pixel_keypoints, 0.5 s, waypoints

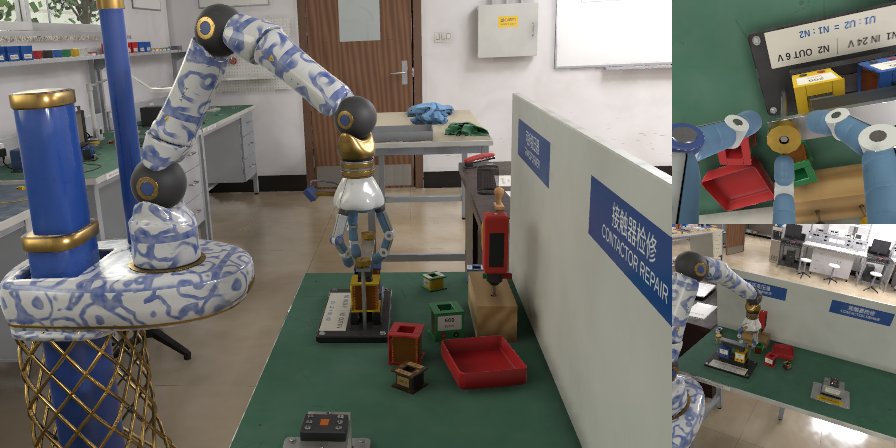R 45 58 1278, 5 96 26, 73 -21 66, 43, tips 0 -30 146, 25 15 147, -25 15 146. Base. Camera 545, -4 -96 -26

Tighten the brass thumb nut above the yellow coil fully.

R522453500517552506532544494t500512500i488494500m510494500 B500500500
